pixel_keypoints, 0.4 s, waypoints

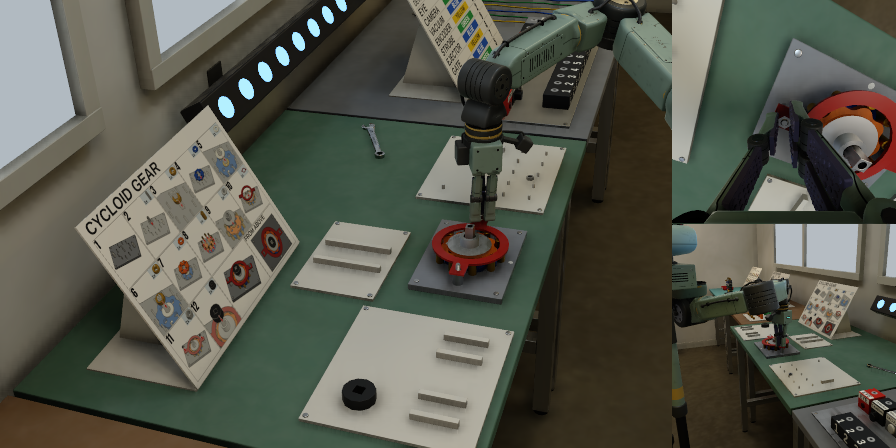R 261 -26 1677, 6 85 52, 6 51 -86, 11. Base. Camera 912, -6 -85 -52

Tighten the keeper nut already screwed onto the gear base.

R645388500648473496639481503 B500500500
